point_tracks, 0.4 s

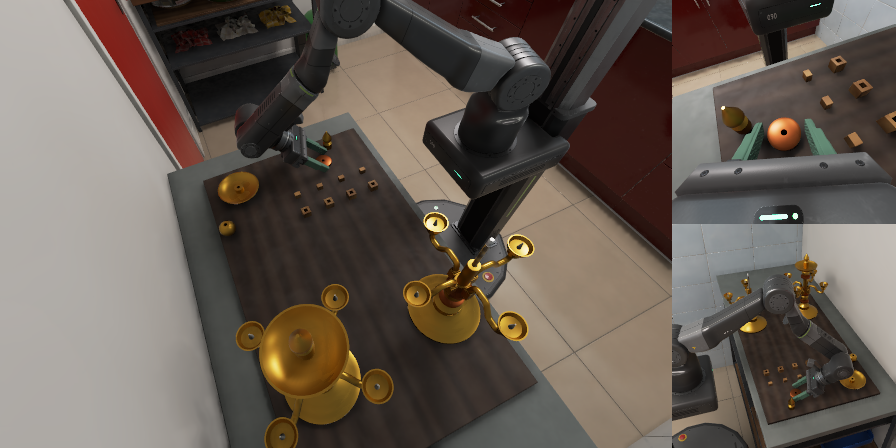R -37 -186 940, 77 27 58, 10 84 -54, 58. Base. Camera 1581, -4 -54 -84
0: (286.0, 140.5, 0.871)
1: (320.8, 148.4, 0.961)
2: (323.1, 168.3, 0.919)
base: (0.000, 0.000, 0.000)

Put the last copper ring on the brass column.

0: (286.1, 140.3, 0.869)
1: (321.1, 150.9, 0.954)
2: (322.7, 165.5, 0.923)
